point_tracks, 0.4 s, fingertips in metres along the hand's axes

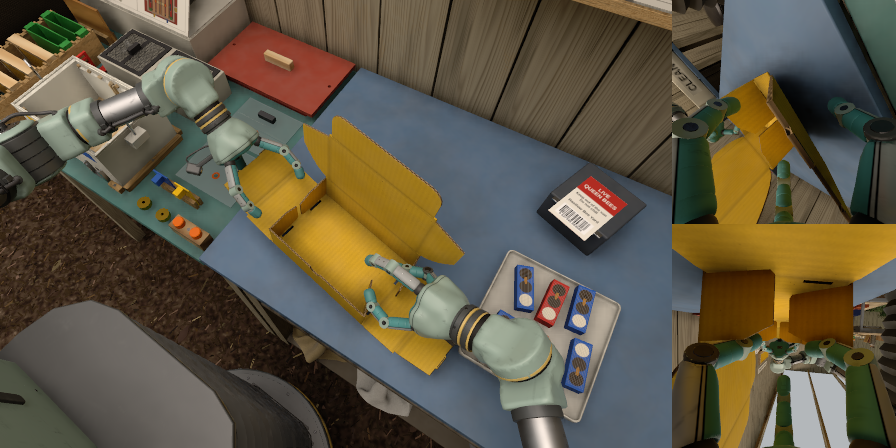R 74 86 675, -67 -34 66, -74 32 -59, 59, tips 0 -37 145, 23 23 144, -38 21 146. L -123 -63 785, 56 74 36, -47 -7 88, 109, tips 0 63 147, 54 -31 147, -54 -31 147. Base. Camera 1524, -5 -47 -88
0: (442.6, 311.3, 0.596)
1: (396.2, 266.8, 0.698)
2: (363.5, 285.8, 0.651)
3 thumb: (0.000, -0.037, 0.145)
4 index: (0.023, 0.023, 0.144)
5 middle: (-0.038, 0.021, 0.146)
10: (228.9, 138.1, 0.742)
11: (259.8, 189.9, 0.842)
12: (282.5, 190.1, 0.729)
13 thumb: (0.000, 0.063, 0.147)
14 index: (0.054, -0.031, 0.147)
15 middle: (-0.054, -0.031, 0.147)
base: (0.000, 0.000, 0.000)

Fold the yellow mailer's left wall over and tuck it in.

0: (441.7, 312.2, 0.608)
1: (397.2, 267.9, 0.714)
2: (360.6, 289.9, 0.658)
3 thumb: (0.000, -0.044, 0.146)
4 index: (0.038, 0.022, 0.146)
5 middle: (-0.037, 0.021, 0.146)
10: (229.3, 138.3, 0.744)
11: (259.5, 189.7, 0.845)
12: (282.8, 190.4, 0.731)
14 index: (0.054, -0.032, 0.147)
15 middle: (-0.054, -0.032, 0.147)
base: (0.000, 0.000, -0.001)
